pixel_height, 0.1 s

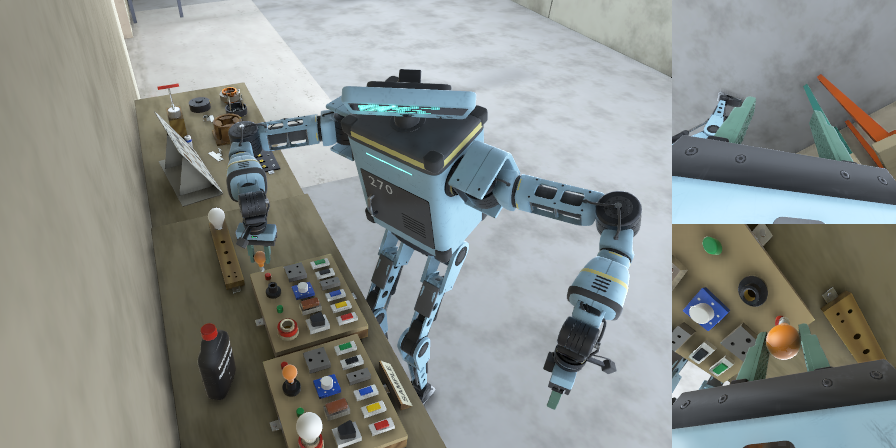R -254 1103 1201, 0 100 0, -99 0 11, 36. L 516 1151 755, 1 100 -1, -51 0 -86, 68. Base. Camera 1258, -1 63 78, 100 2 0

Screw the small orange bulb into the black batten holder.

R267265156500488500495 L555391107 B500500500
